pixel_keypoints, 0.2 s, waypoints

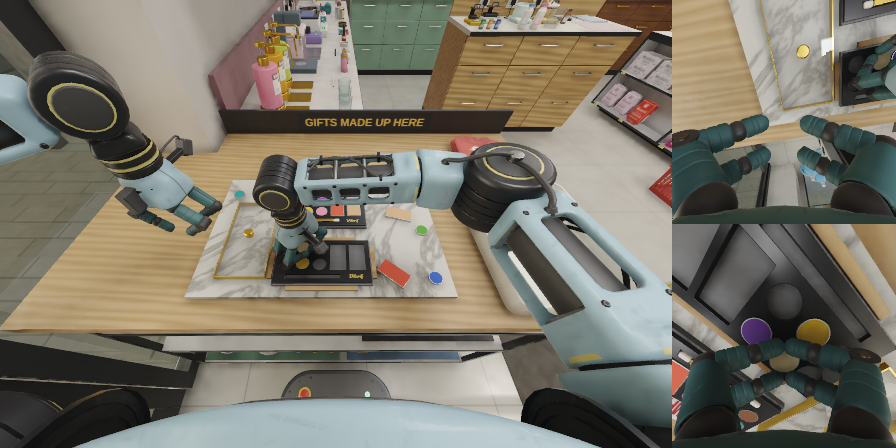R -75 61 530, 7 55 83, -70 61 -36, 0, tips 19 -7 110, 19 8 110, -19 9 110, -19 -8 110. L -261 4 405, 0 61 79, 98 16 -12, 26, tips 19 21 109, 19 -21 109, -19 -21 109, -19 21 109. Base. Head 0 52. Camera 480, 0 -61 -79

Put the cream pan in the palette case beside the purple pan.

R460492511471533504465542503t500500499i500499498m500499499r500501499 L312424500368505499344499501t500500500i500500500m500500500r500500500 B500500500
